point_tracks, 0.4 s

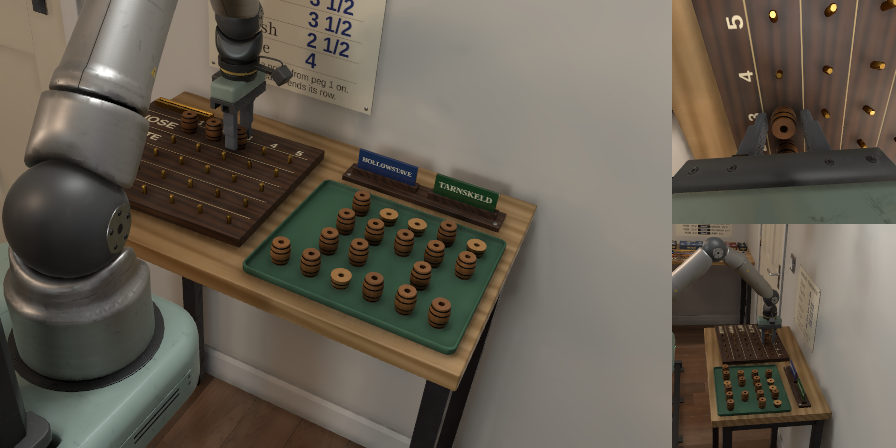R -175 -158 1242, -9 80 59, -40 51 -76, 40. Base. Camera 1526, 9 -80 -59
0: (238.0, 73.3, 1.171)
1: (245.9, 128.5, 1.264)
2: (228.9, 142.4, 1.219)
base: (0.000, 0.000, 0.000)

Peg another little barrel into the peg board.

0: (238.0, 67.9, 1.165)
1: (246.0, 123.8, 1.259)
2: (229.0, 137.5, 1.213)
